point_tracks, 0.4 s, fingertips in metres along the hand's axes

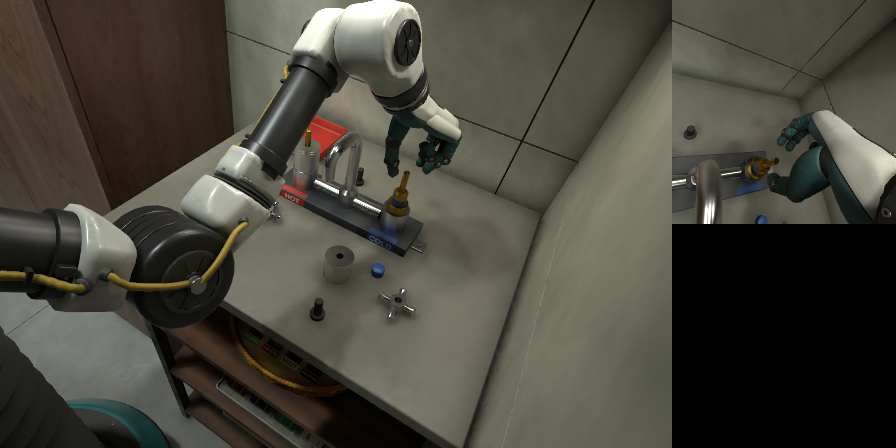R 111 -88 611, -12 70 70, 90 -23 38, 40, tips 15 20 124, 23 74 125, 6 75 125, -10 40 66, -21 39 60. Base. Camera 500, 11 -71 -70
0: (431.4, 90.1, 0.527)
1: (392.1, 168.1, 0.600)
2: (424.9, 161.2, 0.622)
3 thumb: (0.015, 0.020, 0.124)
4 index: (0.023, 0.074, 0.125)
5 middle: (0.006, 0.075, 0.125)
6 ring: (-0.010, 0.040, 0.066)
7 little: (-0.021, 0.039, 0.060)
base: (0.000, 0.000, 0.000)

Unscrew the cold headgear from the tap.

0: (417.7, 133.5, 0.573)
1: (386.0, 199.8, 0.649)
2: (410.8, 194.7, 0.665)
3 thumb: (0.015, 0.026, 0.124)
4 index: (0.023, 0.071, 0.125)
5 middle: (0.006, 0.072, 0.125)
6 ring: (-0.010, 0.040, 0.065)
7 little: (-0.021, 0.039, 0.059)
